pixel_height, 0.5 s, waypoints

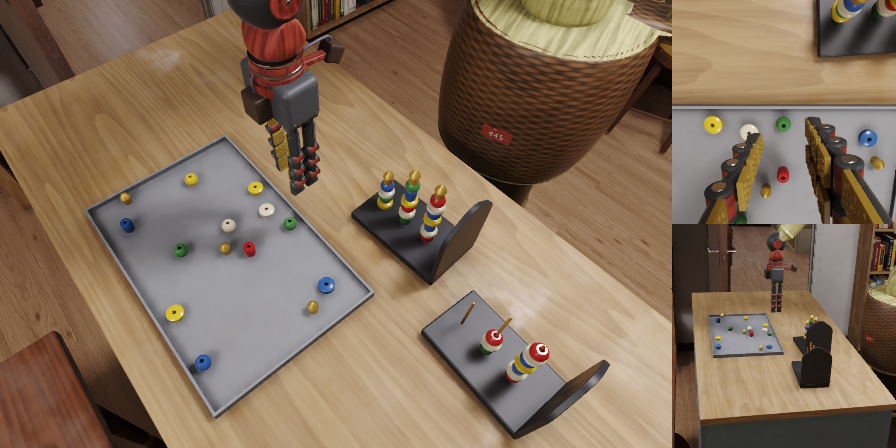R -66 520 446, 1 100 0, 67 -1 -74, 39. Base. Camera 668, 0 83 55, 100 0 0

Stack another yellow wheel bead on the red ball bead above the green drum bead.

R247160085501529501500 B500500500
